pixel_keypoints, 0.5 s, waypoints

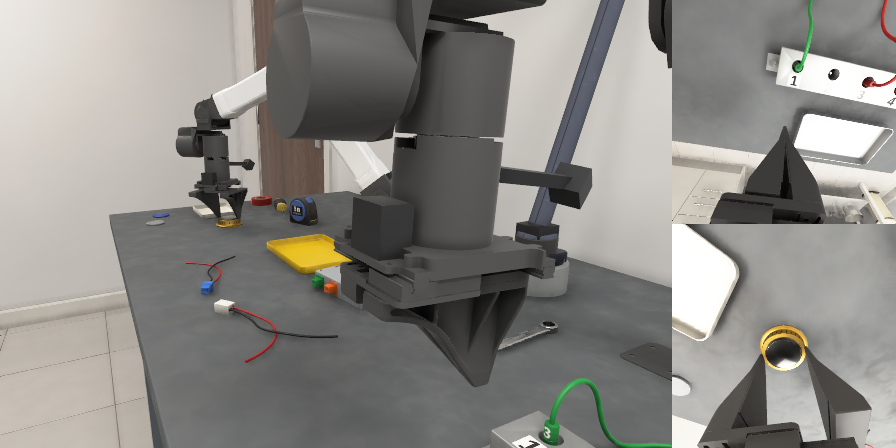R -267 -26 1186, 0 97 23, 96 6 -26, 52. L 93 93 305, -4 98 21, 46 20 -87, 0. Camera 279, -1 -97 -24

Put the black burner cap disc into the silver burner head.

R390409498382481497405482499
